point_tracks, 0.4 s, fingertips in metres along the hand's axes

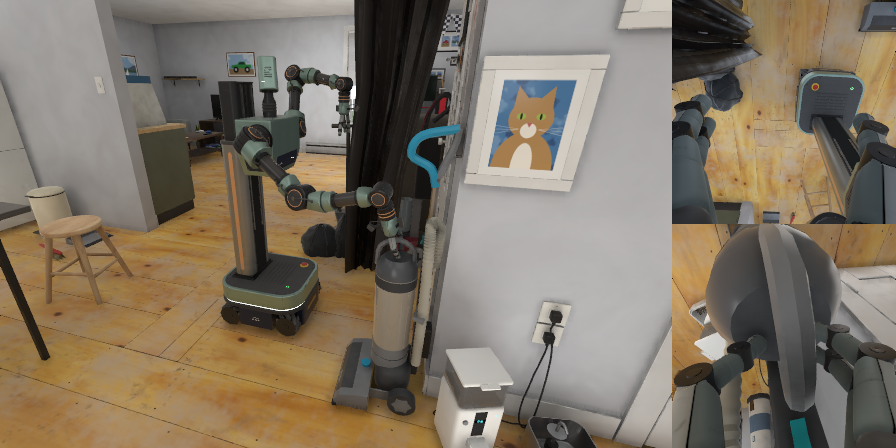R 226 99 1186, 33 84 43, 23 -52 83, 36, tips 0 -25 145, 12 28 146, -12 27 146. L 40 -496 1750, -1 92 38, -28 36 -89, 126, tips 0 75 145, 12 -74 147, -12 -74 147. Camera 1195, 1 -92 -38
0: (388.7, 222.6, 1.134)
1: (396.6, 254.9, 1.163)
2: (397.7, 245.9, 1.209)
3 thumb: (0.000, -0.025, 0.145)
4 index: (0.012, 0.028, 0.146)
5 middle: (-0.012, 0.027, 0.146)
10: (342.9, 106.9, 1.704)
11: (338.9, 132.2, 1.685)
12: (345.9, 129.1, 1.815)
13 thumb: (0.000, 0.075, 0.145)
14 index: (0.012, -0.074, 0.147)
15 middle: (-0.012, -0.074, 0.147)

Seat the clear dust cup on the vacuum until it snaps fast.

0: (387.9, 215.8, 1.124)
1: (395.6, 249.8, 1.146)
2: (397.1, 238.6, 1.205)
3 thumb: (0.000, -0.040, 0.148)
10: (343.7, 106.9, 1.700)
11: (339.6, 132.3, 1.681)
12: (346.5, 129.2, 1.811)
